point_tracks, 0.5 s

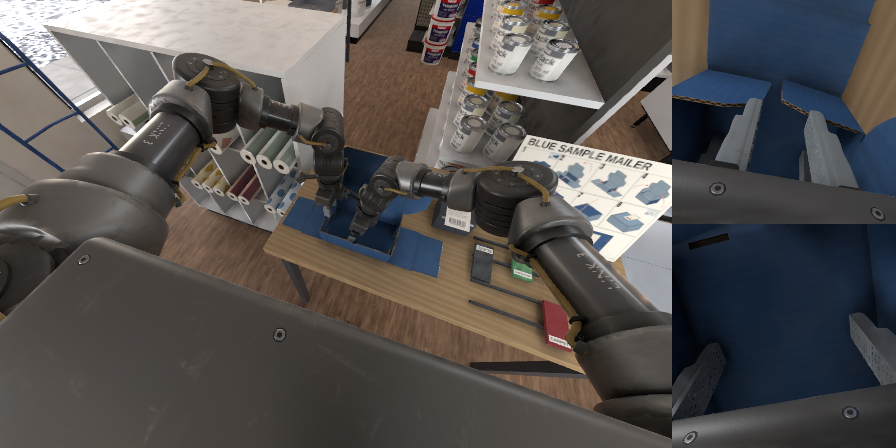R 61 15 778, -24 43 87, 36 -79 50, 102. L -19 -53 743, 0 52 85, 37 -79 48, 36. Base. Camera 683, 0 -53 -85
0: (365.0, 210.6, 0.674)
1: (346.8, 241.9, 0.747)
2: (358.1, 213.8, 0.808)
10: (328.5, 182.5, 0.641)
11: (332.4, 200.6, 0.757)
12: (326.0, 213.5, 0.729)
base: (0.000, 0.000, 0.000)

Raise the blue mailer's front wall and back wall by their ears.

0: (364.7, 212.0, 0.681)
1: (346.7, 242.9, 0.754)
2: (358.0, 215.0, 0.815)
10: (327.4, 191.2, 0.651)
11: (333.4, 203.3, 0.770)
12: (327.9, 216.1, 0.752)
